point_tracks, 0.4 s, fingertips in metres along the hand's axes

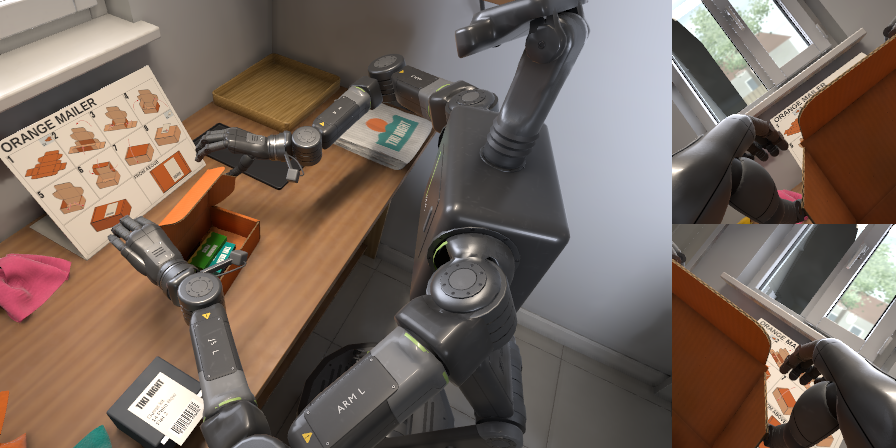R -283 -134 1011, -80 45 41, -60 -51 -61, 62, tips 15 8 124, 21 86 125, 4 85 125, -12 86 122, -28 88 109. L -369 40 836, -61 7 79, 43 86 26, 62, tips 15 -9 125, 21 -85 126, 4 -86 125, -13 -86 122, -28 -88 109. Base. Camera 856, 10 -68 -73
0: (250.0, 137.9, 0.962)
1: (226.3, 175.5, 1.036)
2: (198.8, 154.3, 0.985)
3 thumb: (0.015, 0.008, 0.124)
4 index: (0.021, 0.086, 0.125)
5 middle: (0.004, 0.085, 0.125)
6 ring: (-0.012, 0.086, 0.122)
7 little: (-0.028, 0.088, 0.109)
10: (161.2, 241.6, 0.742)
11: (154.2, 261.8, 0.847)
12: (130.8, 225.5, 0.826)
13 thumb: (0.015, -0.009, 0.125)
14 index: (0.021, -0.085, 0.126)
15 middle: (0.004, -0.086, 0.125)
16 ring: (-0.013, -0.086, 0.122)
17 little: (-0.028, -0.088, 0.109)
base: (0.000, 0.000, 0.000)

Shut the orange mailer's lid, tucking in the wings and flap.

0: (251.9, 143.6, 0.946)
1: (227.7, 183.2, 1.017)
2: (199.3, 163.6, 0.962)
4 index: (0.021, 0.085, 0.125)
10: (175.4, 236.4, 0.752)
11: (169.8, 255.4, 0.860)
12: (150.0, 218.1, 0.842)
13 thumb: (0.015, -0.008, 0.125)
15 middle: (0.004, -0.085, 0.126)
